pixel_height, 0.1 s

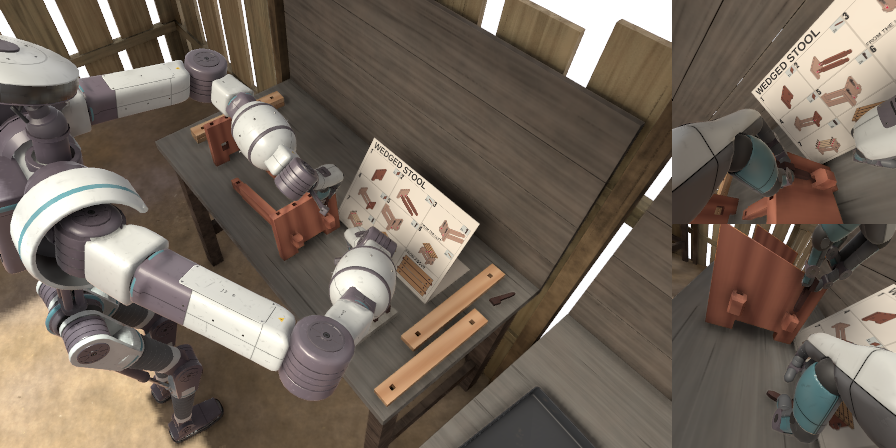R 52 1284 852, -1 100 -1, -20 0 98, 12, tips 24 36 134, 26 81 136, 9 54 93. L -37 1140 982, -13 97 23, -65 9 -75, 0, tips 23 -45 153, 26 -71 155, 9 -56 79. Base. Camera 1323, 0 79 61, 100 0 0

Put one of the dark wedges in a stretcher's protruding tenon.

R354259039500500500501t500500500i500499500m500500500 L323195182500505500500t506479492i502522491m500500500 B500500500
